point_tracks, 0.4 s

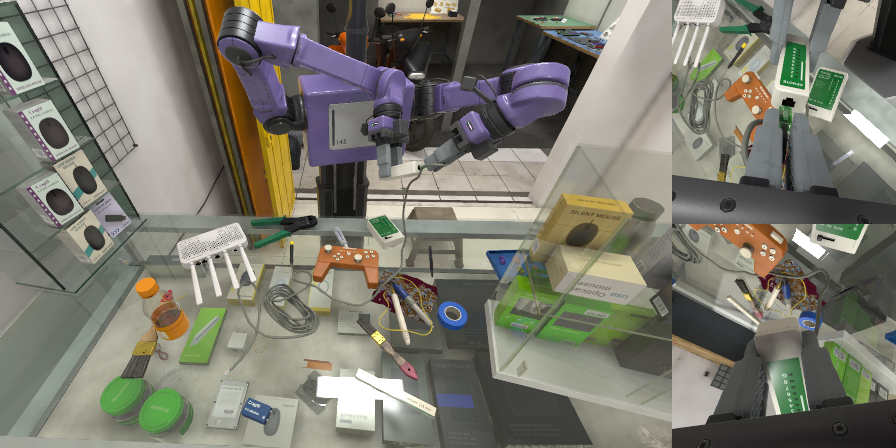R 130 -122 729, 4 100 -2, 75 -2 66, 31. L 205 -127 642, -61 43 67, 73 -3 68, 11. Base. Camera 1608, -1 -74 -67
0: (387.2, 121.8, 0.732)
1: (382.7, 170.8, 0.713)
2: (396.2, 172.7, 0.746)
10: (486.7, 125.6, 0.562)
11: (436.6, 162.9, 0.653)
12: (429.1, 161.4, 0.632)
base: (0.000, 0.000, 0.000)

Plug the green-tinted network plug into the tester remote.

0: (376.3, 130.7, 0.739)
1: (384.9, 178.1, 0.718)
2: (389.7, 178.5, 0.733)
10: (486.7, 123.5, 0.566)
11: (435.4, 161.7, 0.651)
12: (430.9, 160.9, 0.636)
base: (0.000, 0.000, -0.001)
